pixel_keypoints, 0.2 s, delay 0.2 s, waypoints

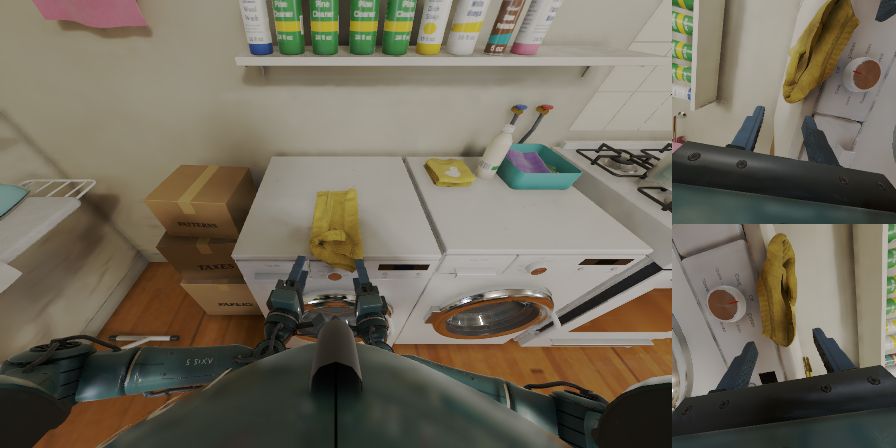R 59 130 590, -13 -67 73, 1 -74 -68, 71. L -85 111 560, 18 -67 72, 1 74 68, 49. Base. Head 0 45. Camera 1360, 0 -71 -71

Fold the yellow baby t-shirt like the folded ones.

R531632513519582511522551513 L449633499 B500500500
